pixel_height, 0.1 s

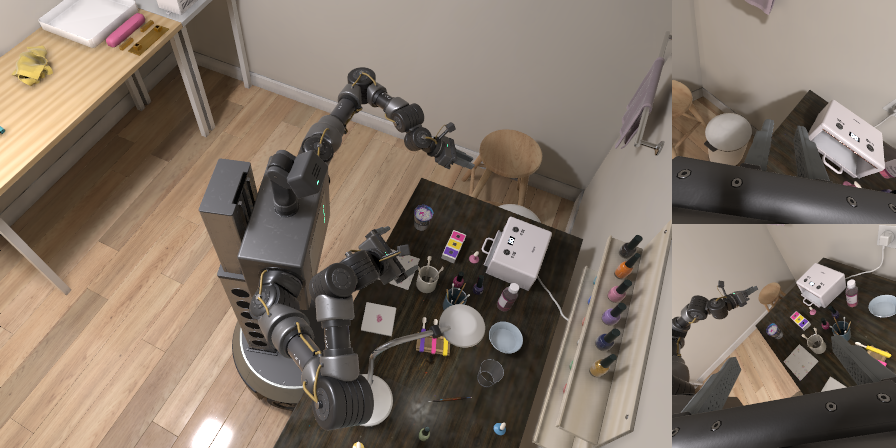R 141 1134 672, 52 60 61, 55 31 -77, 110. L 437 1378 1164, 89 43 -12, -5 -16 -99, 26. Base. Camera 1583, -1 83 55, 100 2 0

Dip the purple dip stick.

R398249449 L467176207506519498500
